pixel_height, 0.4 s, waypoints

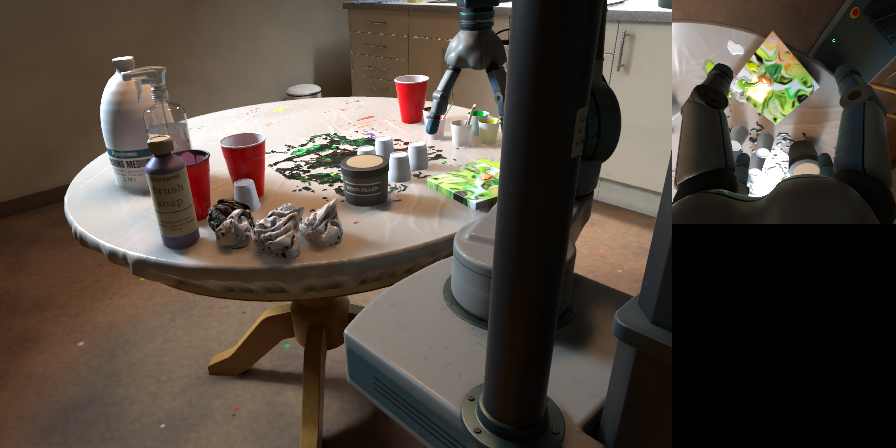R 239 291 1001, 0 100 -1, -88 -1 -47, 160, tips 0 -93 158, 93 0 158, 0 93 158, -93 0 158. Camera 446, -3 45 89, 100 7 0

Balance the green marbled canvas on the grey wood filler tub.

R479127129501501500500i500500500m500500500r500500500
